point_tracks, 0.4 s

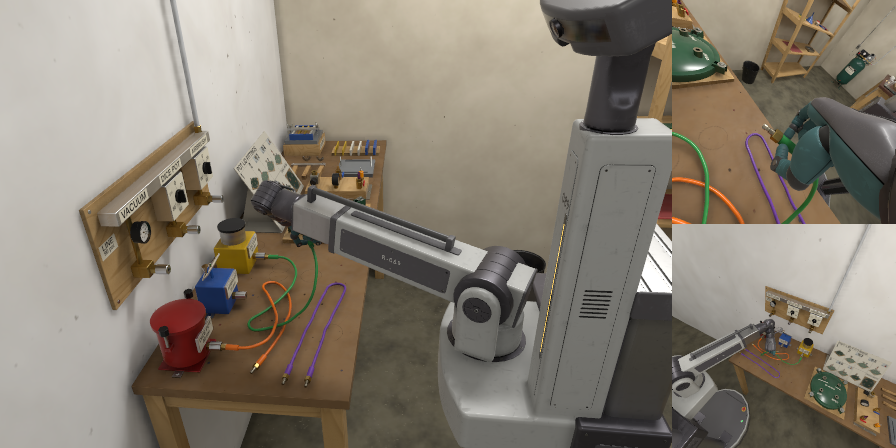R -73 60 1414, -1 79 62, 93 -22 29, 0, tips 19 36 104, 19 59 103, 7 32 70, -8 29 64, -17 31 56. Base. Camera 925, -6 -88 -48
0: (308.1, 210.1, 1.340)
1: (305.7, 245.0, 1.411)
2: (312.4, 243.4, 1.416)
3: (0.019, 0.036, 0.104)
4: (0.019, 0.059, 0.103)
5: (0.007, 0.032, 0.070)
6: (-0.008, 0.029, 0.064)
7: (-0.017, 0.031, 0.056)
base: (0.000, 0.000, 0.000)

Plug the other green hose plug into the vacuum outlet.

0: (287.3, 213.9, 1.246)
1: (285.8, 251.9, 1.314)
2: (292.0, 248.8, 1.325)
3: (0.020, 0.046, 0.098)
4: (0.021, 0.049, 0.097)
5: (0.007, 0.033, 0.070)
6: (-0.008, 0.029, 0.063)
7: (-0.016, 0.031, 0.057)
